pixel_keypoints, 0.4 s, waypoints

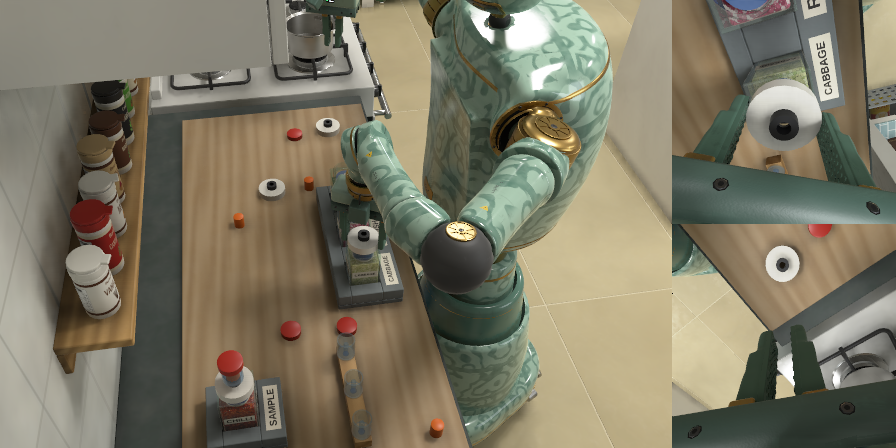R -7 -418 1525, 0 70 72, -97 -17 16, 14. L 51 24 1225, 0 70 71, 94 24 -23, 58. Base. Camera 1037, 0 -70 -71

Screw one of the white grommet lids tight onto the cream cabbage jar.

R496152500 L529447501534540489519499513 B500500500
